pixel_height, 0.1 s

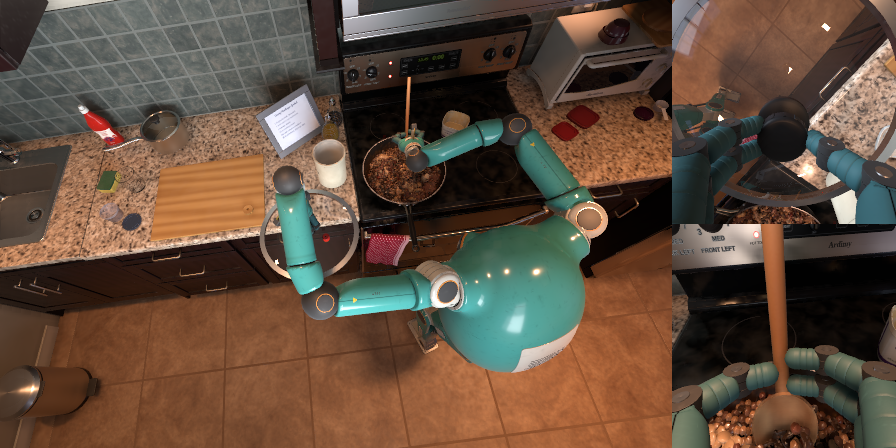R 196 1005 864, -1 45 89, 100 -1 1, 4, tips 0 -13 130, 12 9 131, -12 9 130. L -165 882 432, 1 100 0, -69 1 73, 33, tips 0 26 145, 12 -24 146, -12 -24 146. Base. Camera 1124, -7 90 43, 100 8 0

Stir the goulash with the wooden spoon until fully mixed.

R415125132500498500496t500517489i500486491m500485490 L304222246500500500485t500470488i500524491m500525489 B500500500
